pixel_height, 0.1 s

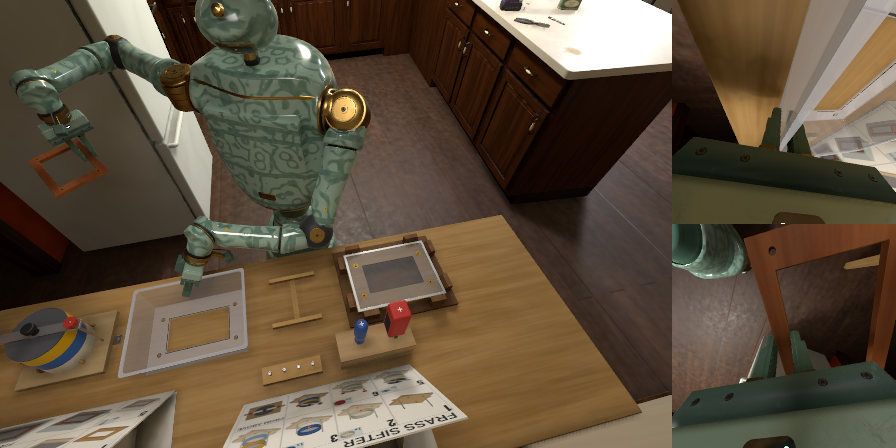R -773 600 760, 0 100 0, -66 0 -75, 20. L -448 812 410, -44 83 -34, 22 -27 -94, 10. Base. Camera 854, -2 78 62, 100 2 0

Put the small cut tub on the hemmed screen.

R087154254500500500481 L184286059500500500490 B500500500
